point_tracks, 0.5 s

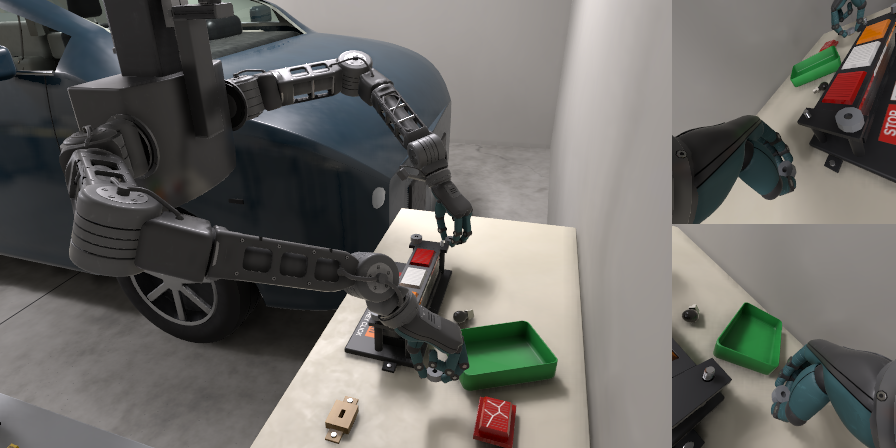R 167 245 816, 7 89 44, 99 0 -16, 19, tips 15 26 124, 24 61 125, 7 61 125, -10 40 59. L 282 35 1211, 5 89 45, -60 -34 72, 18, tips 15 -29 124, 24 -62 126, 7 -63 125, -10 -42 56. Base. Camera 1517, -6 -89 -45
0: (437.0, 311.8, 0.763)
1: (423.3, 370.0, 0.819)
2: (447.4, 371.1, 0.812)
3: (0.015, 0.026, 0.124)
4: (0.024, 0.061, 0.125)
5: (0.007, 0.061, 0.125)
6: (-0.010, 0.040, 0.059)
10: (452.1, 192.7, 1.156)
11: (443.3, 234.6, 1.224)
12: (455.3, 240.1, 1.197)
13: (0.015, -0.029, 0.124)
14: (0.024, -0.062, 0.126)
15: (0.007, -0.063, 0.125)
16: (-0.010, -0.042, 0.056)
base: (0.000, 0.000, 0.000)

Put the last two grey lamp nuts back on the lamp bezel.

0: (430.2, 281.7, 0.765)
1: (423.0, 344.9, 0.813)
2: (434.3, 339.5, 0.824)
3: (0.016, 0.041, 0.120)
4: (0.023, 0.053, 0.123)
5: (0.006, 0.055, 0.123)
6: (-0.010, 0.042, 0.056)
10: (449.9, 176.8, 1.112)
11: (442.2, 223.5, 1.170)
12: (452.4, 224.2, 1.163)
13: (0.017, -0.045, 0.120)
14: (0.022, -0.053, 0.123)
15: (0.006, -0.058, 0.122)
